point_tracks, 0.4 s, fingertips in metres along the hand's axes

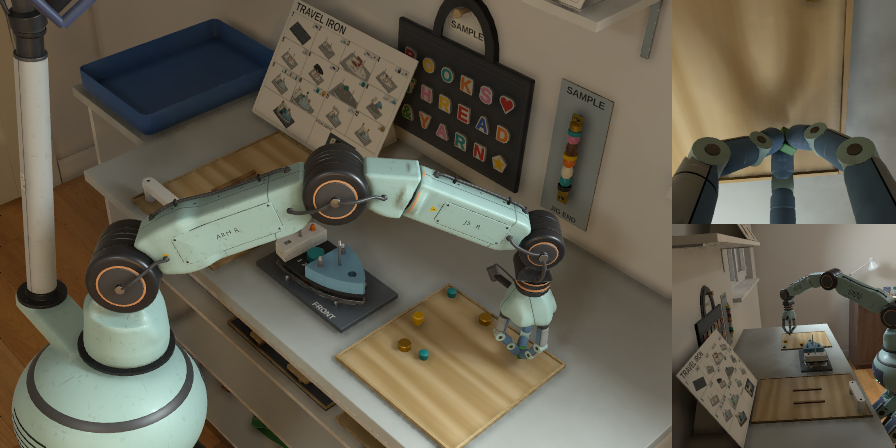R 330 221 1687, 0 78 62, 100 -6 8, 4, tips 0 -9 146, 10 5 147, -9 4 146. Base. Camera 1261, 0 -78 -62
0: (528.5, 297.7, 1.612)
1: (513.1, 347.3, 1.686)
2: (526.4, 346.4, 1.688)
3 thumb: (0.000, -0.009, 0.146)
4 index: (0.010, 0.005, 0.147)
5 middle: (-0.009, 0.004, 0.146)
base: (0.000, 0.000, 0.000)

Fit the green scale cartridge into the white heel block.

0: (477.1, 262.5, 1.624)
1: (465.3, 312.2, 1.701)
2: (475.9, 310.4, 1.704)
3 thumb: (0.000, -0.006, 0.144)
4 index: (0.001, 0.002, 0.142)
5 middle: (0.000, 0.001, 0.142)
